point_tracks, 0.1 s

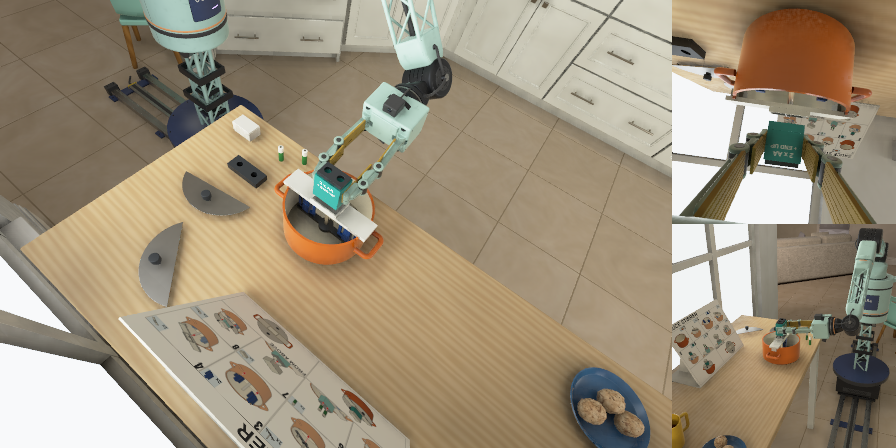R 1 -85 641, -62 73 -30, 79 58 -22, 61. Base. Camera 1539, 12 -49 -86
0: (370.6, 141.2, 0.677)
1: (319.7, 169.4, 0.650)
2: (351.7, 191.6, 0.632)
base: (0.000, 0.000, 0.000)

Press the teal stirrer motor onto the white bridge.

0: (370.5, 144.8, 0.687)
1: (321.9, 172.0, 0.653)
2: (349.8, 192.2, 0.639)
